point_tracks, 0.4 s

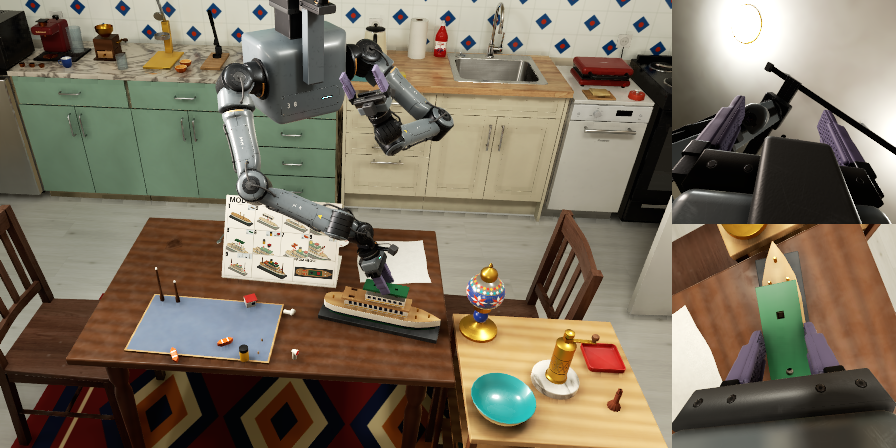R 162 195 1883, 44 81 39, -28 54 -79, 49. L 67 -420 1660, -43 -66 -61, 85 -7 -53, 94. Base. Camera 1379, 1 -83 -56
0: (370.2, 254.6, 1.836)
1: (388.1, 277.6, 1.910)
2: (383.5, 290.9, 1.856)
10: (375.5, 107.2, 1.733)
11: (376.6, 69.6, 1.630)
12: (341.5, 77.8, 1.690)
base: (0.000, 0.000, 0.000)

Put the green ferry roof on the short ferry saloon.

0: (370.1, 257.0, 1.842)
1: (387.7, 280.8, 1.912)
2: (383.7, 292.2, 1.865)
